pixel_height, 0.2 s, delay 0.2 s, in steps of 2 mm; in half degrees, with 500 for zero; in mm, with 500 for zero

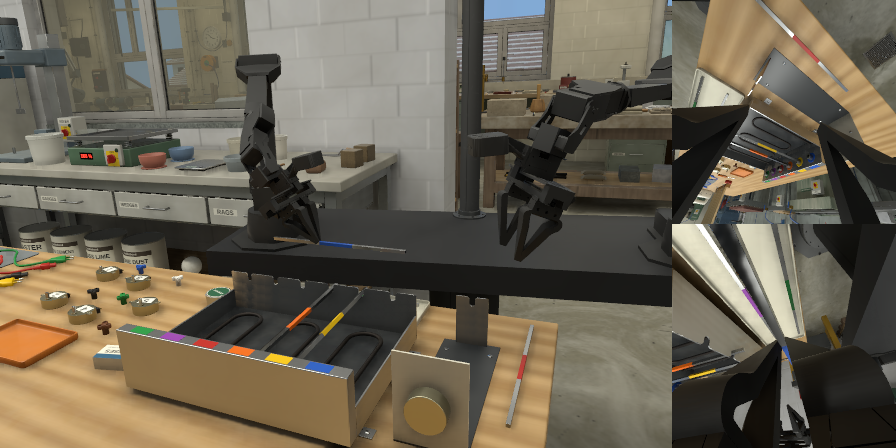R -55 306 966, 56 79 -26, 45 -3 89, 5. L 236 250 704, -37 93 0, -1 -1 -100, 66. Camera 1239, -1 28 96, 100 5 0

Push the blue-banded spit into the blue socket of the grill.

R314235467501503501496 L510243495500500500500
